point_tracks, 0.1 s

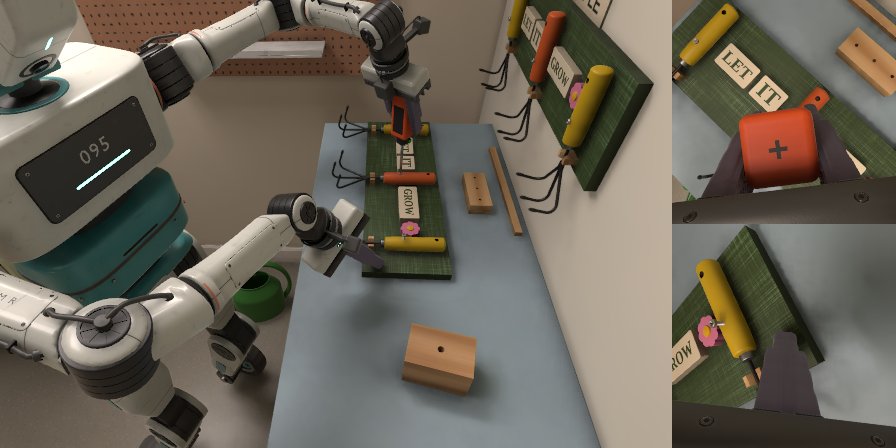R 80 75 830, 57 35 74, -56 83 4, 0. L 157 -221 909, 31 44 85, 73 47 -51, 42. Base. Camera 1545, -5 -70 -71
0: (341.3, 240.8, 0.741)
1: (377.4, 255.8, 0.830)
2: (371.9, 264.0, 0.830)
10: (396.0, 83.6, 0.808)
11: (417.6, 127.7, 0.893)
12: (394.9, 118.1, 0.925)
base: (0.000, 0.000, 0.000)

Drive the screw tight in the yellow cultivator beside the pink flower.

0: (342.0, 242.1, 0.743)
1: (377.6, 257.4, 0.832)
2: (372.0, 265.6, 0.832)
10: (397.5, 83.0, 0.806)
11: (416.4, 126.3, 0.896)
12: (397.0, 118.5, 0.921)
